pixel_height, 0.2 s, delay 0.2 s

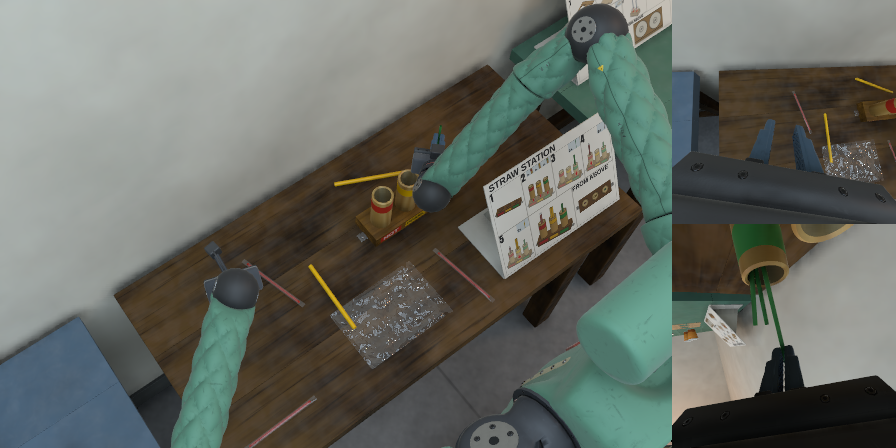R 254 1617 1136, 17 30 94, -98 0 18, 4. L -226 1531 712, -17 84 51, 95 0 32, 26. Base. Camera 1876, 0 87 48, 100 0 0

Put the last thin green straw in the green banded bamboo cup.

R435154191500500500496 L231278345 B500500500
